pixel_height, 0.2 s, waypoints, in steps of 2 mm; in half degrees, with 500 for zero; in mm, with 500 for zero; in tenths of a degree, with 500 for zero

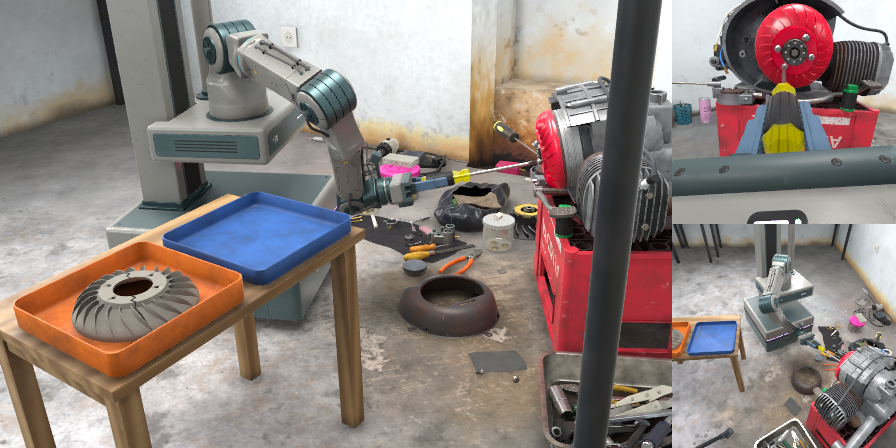R 215 620 1572, 98 -19 -12, -15 -14 -98, 31. Base. Camera 952, -2 42 91, 100 6 0

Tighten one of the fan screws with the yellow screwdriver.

R442179167418516510490 B500500500
